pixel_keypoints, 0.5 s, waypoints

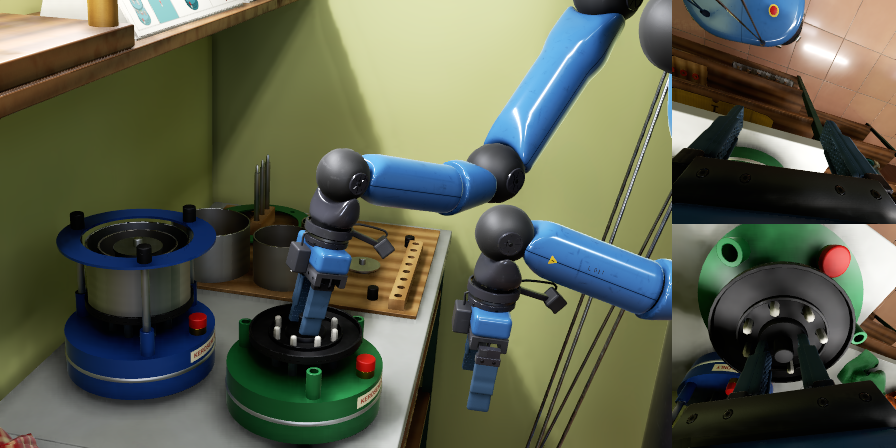R -45 140 1236, -25 93 27, 38 35 -86, 34. L 195 219 1180, -11 93 36, -8 35 -93, 94. Base. Camera 719, 5 -93 -36

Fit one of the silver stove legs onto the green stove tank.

R489489492462593492475616492 L653618500
